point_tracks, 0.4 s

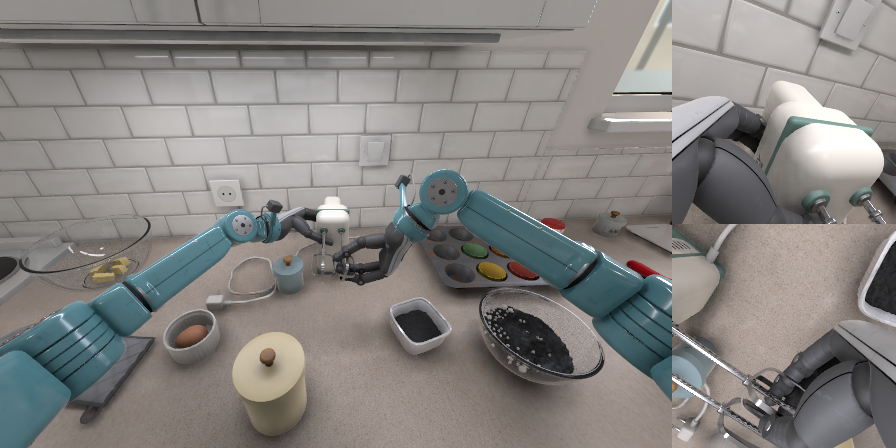R 11 76 492, -96 22 18, 28 86 44, 7, tips 15 32 123, 21 55 125, 4 52 123. L -20 20 639, 89 39 25, 0 53 -85, 68, tips 16 -8 125, 20 -90 126, 3 -90 125. Base. Head 0 31. Camera 467, 0 -85 -52
0: (404.1, 250.2, 0.470)
1: (338.8, 257.2, 0.486)
2: (342.6, 268.2, 0.497)
3: (0.015, 0.032, 0.123)
4: (0.021, 0.055, 0.125)
5: (0.004, 0.052, 0.123)
10: (281.7, 211.3, 0.609)
11: (326.6, 241.3, 0.602)
12: (327.5, 221.6, 0.676)
13: (0.016, -0.008, 0.125)
14: (0.020, -0.090, 0.126)
15: (0.003, -0.090, 0.125)
base: (0.000, 0.000, 0.000)
head: (0.002, 0.548)

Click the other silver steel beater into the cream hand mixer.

0: (409.4, 249.6, 0.467)
1: (341.6, 250.8, 0.477)
2: (349.0, 273.2, 0.500)
3: (0.015, 0.023, 0.124)
4: (0.021, 0.069, 0.125)
5: (0.004, 0.074, 0.124)
10: (282.0, 211.4, 0.609)
11: (327.0, 239.5, 0.608)
12: (327.6, 223.2, 0.670)
13: (0.019, -0.054, 0.113)
14: (0.020, -0.065, 0.125)
15: (0.005, -0.073, 0.123)
